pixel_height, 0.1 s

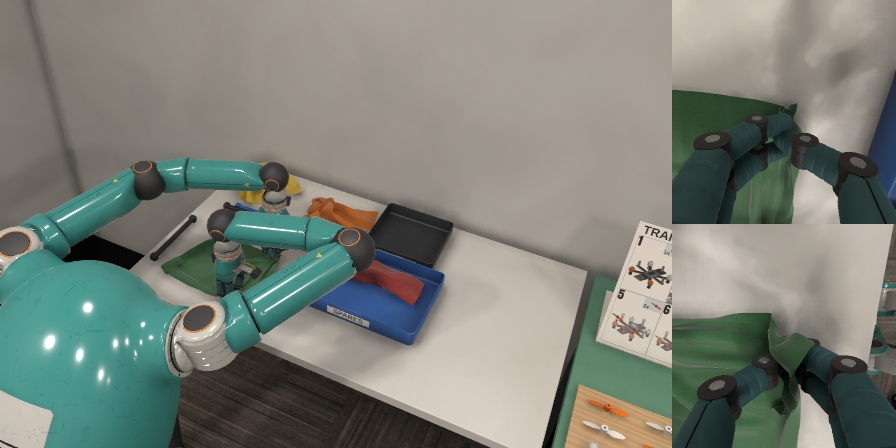R -189 1134 1094, 5 100 9, -42 10 -90, 0, tips 0 -2 146, 12 1 146, -12 4 148. L -105 1125 1244, 0 100 0, 91 0 -41, 0, tips 0 0 140, 12 -2 144, -12 -1 143. Base. Camera 1163, 3 64 77, 100 -5 0

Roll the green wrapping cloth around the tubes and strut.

R234293029500500500501t500526483i500480489m500478488 L274251038500500500526t500524505i500481503m500481503 B500500500
